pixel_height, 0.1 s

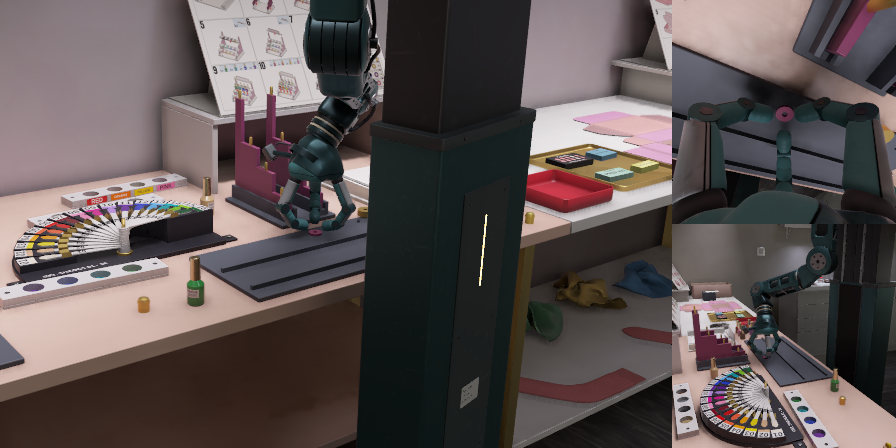R -16 545 1520, 1 100 0, 85 0 53, 28, tips 0 -22 137, 20 11 137, -19 11 137. Base. Camera 564, 1 33 94, 100 -4 0

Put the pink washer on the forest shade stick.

R314231012500500500499t500500500i500500500m500500500
